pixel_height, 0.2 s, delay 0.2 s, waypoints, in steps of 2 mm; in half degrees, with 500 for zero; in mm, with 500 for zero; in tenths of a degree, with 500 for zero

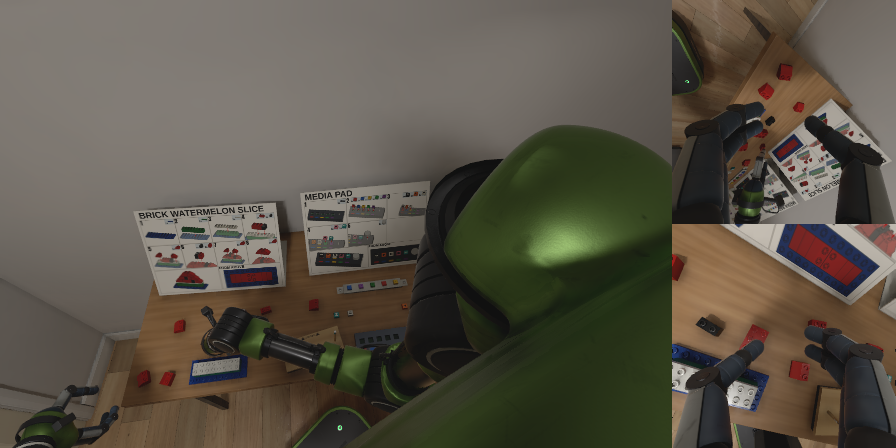R -285 856 297, -5 84 53, 79 -29 53, 44, tips 0 -31 145, 12 30 147, -12 30 147. L -525 778 97, 3 85 53, -64 -40 66, 45, tips 0 32 145, 12 -30 147, -12 -31 147. Base. Camera 1815, 0 79 61, 100 0 0

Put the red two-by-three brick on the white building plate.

R229330467488540516501t500500500i500500500m500500500 L078412522513488497500t500501500i500500500m500500500 B500500500
